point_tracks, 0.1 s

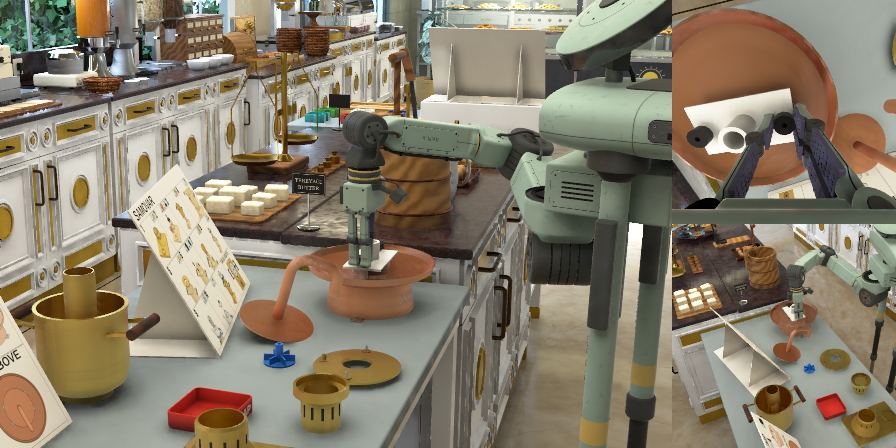R 55 60 1959, 0 97 25, -47 22 -86, 24. Base. Camera 668, 0 -97 -25
0: (363.6, 193.6, 1.929)
1: (368.1, 250.8, 1.978)
2: (358.1, 256.4, 1.940)
base: (0.000, 0.000, 0.000)

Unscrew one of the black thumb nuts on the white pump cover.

0: (363.7, 193.5, 1.930)
1: (364.9, 249.7, 1.986)
2: (361.4, 257.3, 1.933)
base: (0.000, 0.000, 0.001)
